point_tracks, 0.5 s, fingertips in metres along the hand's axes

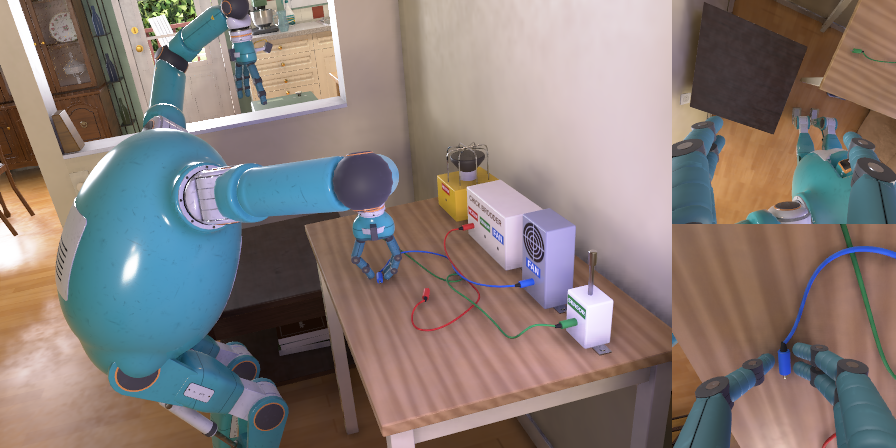R 96 107 1269, 14 90 42, 99 -12 -7, 19, tips 0 -19 146, 12 18 147, -12 18 147. L -229 -354 1556, 13 90 42, 49 31 -82, 126, tips 0 75 145, 12 -74 147, -12 -74 147. Base. Camera 665, -13 -90 -42
0: (372.0, 222.5, 1.219)
1: (369.1, 271.4, 1.271)
2: (386.6, 269.4, 1.268)
3 thumb: (0.000, -0.019, 0.146)
4 index: (0.012, 0.018, 0.147)
5 middle: (-0.012, 0.018, 0.147)
10: (243.1, 50.1, 1.505)
11: (262.0, 98.2, 1.496)
12: (242.6, 91.5, 1.616)
13 thumb: (0.000, 0.075, 0.145)
14 index: (0.012, -0.074, 0.147)
15 middle: (-0.012, -0.074, 0.147)
base: (0.000, 0.000, 0.000)

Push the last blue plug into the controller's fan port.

0: (371.9, 225.8, 1.221)
1: (371.4, 274.2, 1.273)
2: (384.2, 272.7, 1.271)
3 thumb: (0.000, -0.013, 0.146)
4 index: (0.012, 0.013, 0.147)
5 middle: (-0.012, 0.013, 0.147)
10: (243.1, 50.0, 1.505)
11: (262.0, 98.2, 1.496)
12: (242.6, 91.5, 1.616)
